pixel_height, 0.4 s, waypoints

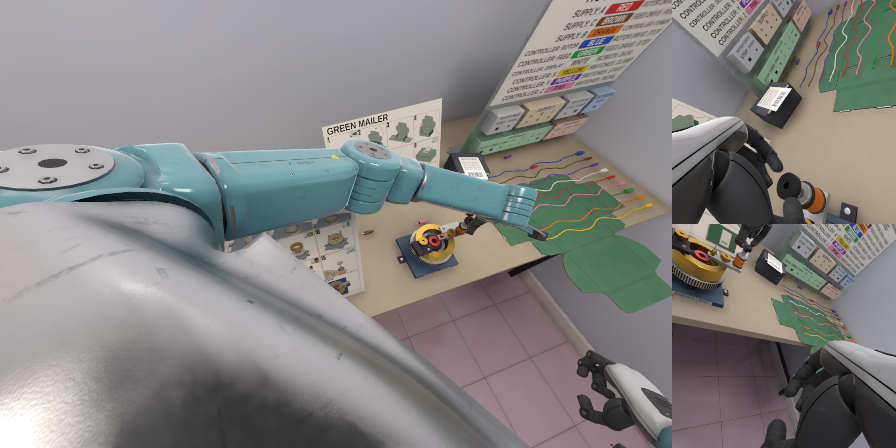R 449 511 -37, 0 100 0, 46 0 89, 16, tips 16 25 107, 17 69 107, 6 43 74. L 367 524 334, 0 100 0, -37 0 -93, 19, tips 17 -23 107, 17 -71 108, 6 -43 74. Base. Head 39 58. Camera 674, 0 85 53, 100 0 0

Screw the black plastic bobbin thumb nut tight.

R577385162500500500499i501499500m500500500 L468219154500500500507t499506500i499495500m500500500 B500500500
